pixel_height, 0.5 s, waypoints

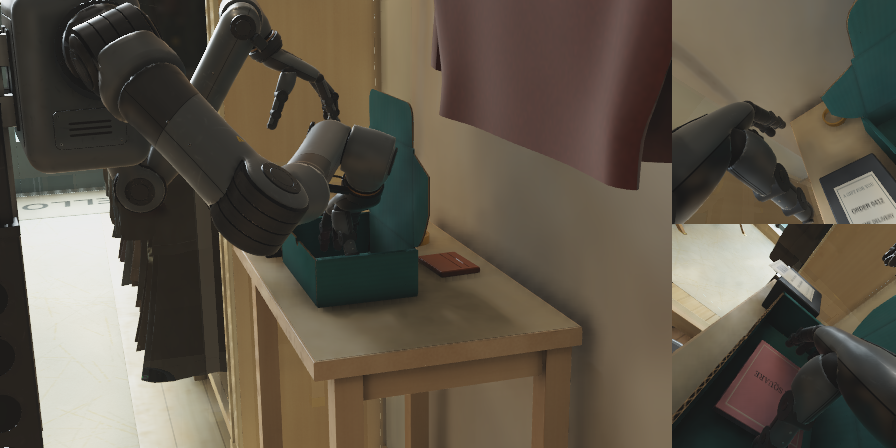R -2 476 1531, -1 100 2, -26 -2 96, 96, tips 17 -22 117, 30 115 118, 6 117 119, -19 116 116. L -67 288 1784, 0 100 0, -93 0 -37, 96, tips 17 13 122, 29 -106 123, 6 -107 125, -18 -107 121. Base. Camera 511, -1 26 96, 100 3 0

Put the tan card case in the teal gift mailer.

R350225105500500500500t500501501i500496503m500496502r500496502 L302119224 B500500499
